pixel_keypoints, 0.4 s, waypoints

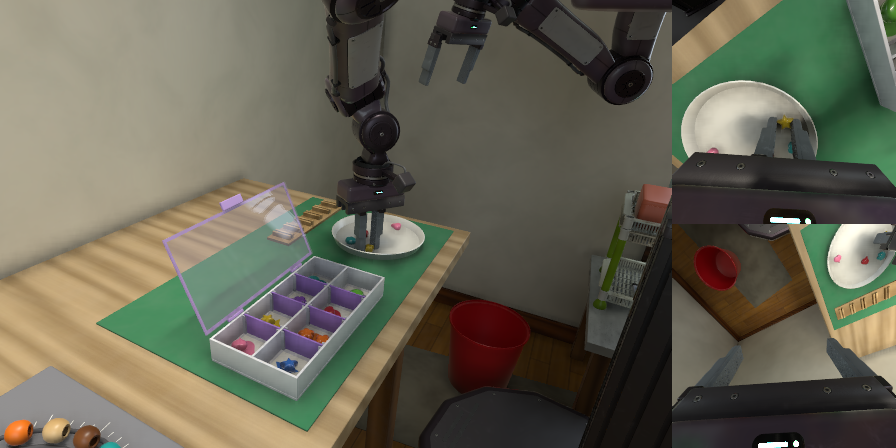R 224 -301 907, -21 79 58, -79 21 -58, 110. L 58 34 802, -3 91 42, -91 15 -39, 18. Camera 1169, 3 -91 -42

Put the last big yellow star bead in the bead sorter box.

R629188500 L524419429515520437526517431
